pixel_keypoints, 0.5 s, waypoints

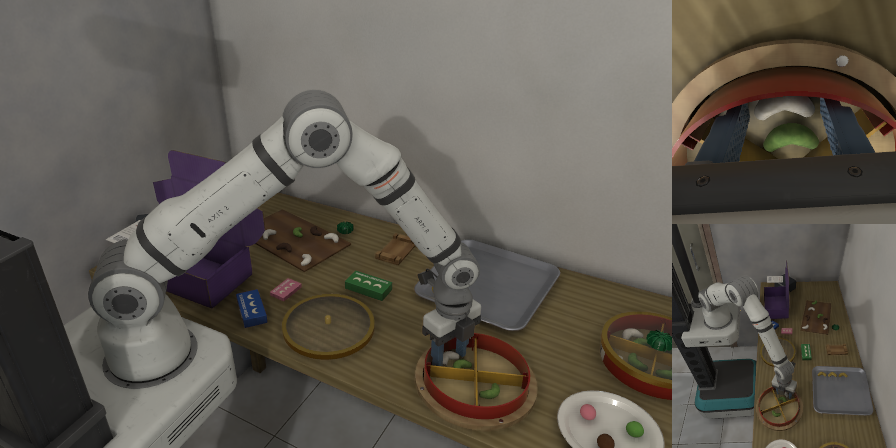R 228 266 1143, 5 86 51, 83 -32 46, 54. Base. Camera 835, -4 -86 -51

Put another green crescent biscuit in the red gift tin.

R615596482598679482625657483 B500500500
